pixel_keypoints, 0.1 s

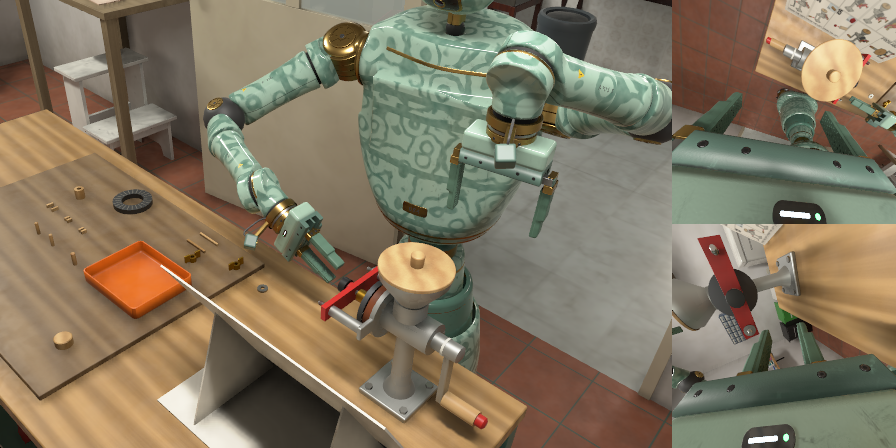R -7 82 1203, 67 70 -25, -34 59 73, 36. L 219 -16 912, -4 82 57, -85 -33 41, 110. Base. Camera 879, 4 -82 -57

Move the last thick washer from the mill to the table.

R459503499508547488501576486 L672367500 B500500500
